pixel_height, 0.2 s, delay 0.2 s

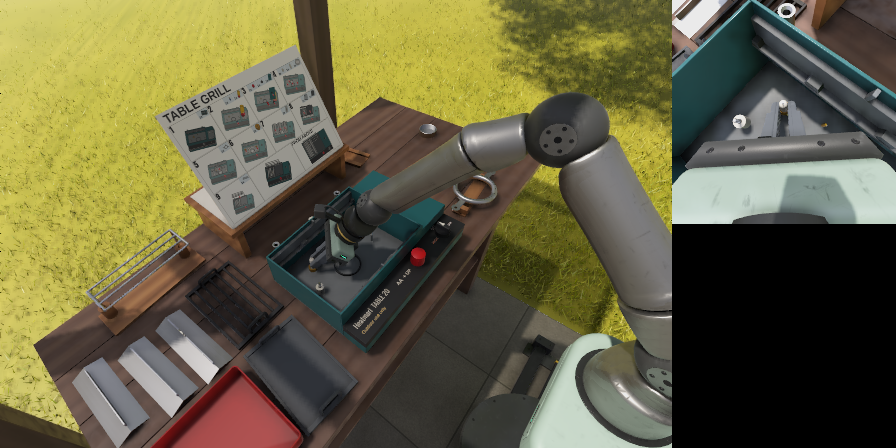R -101 716 519, -65 76 -4, -6 0 100, 10. Base. Camera 775, -5 75 66, 100 7 0

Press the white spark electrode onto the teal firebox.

R315261052500500500490
